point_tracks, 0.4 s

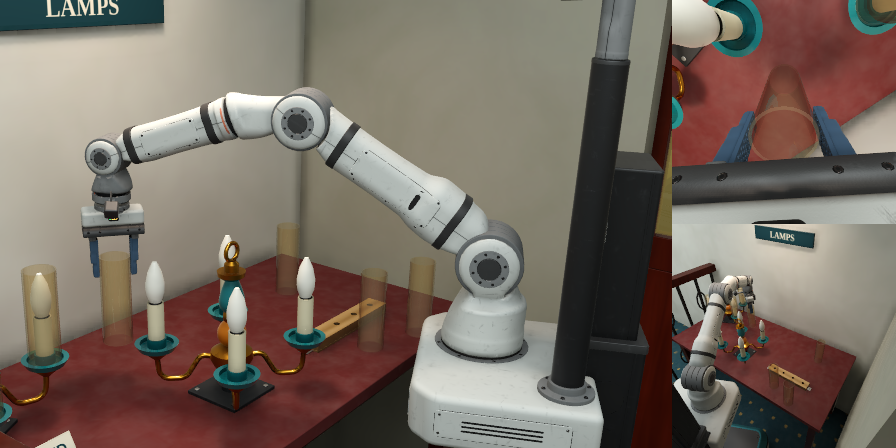R -422 85 1585, -4 95 31, -94 7 -33, 58. Camera 809, 4 -95 -30
0: (111.2, 207.4, 1.548)
1: (134.8, 265.9, 1.597)
2: (92.9, 269.3, 1.572)

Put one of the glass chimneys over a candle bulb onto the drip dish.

0: (110.3, 177.0, 1.529)
1: (132.9, 237.2, 1.578)
2: (93.2, 240.1, 1.554)
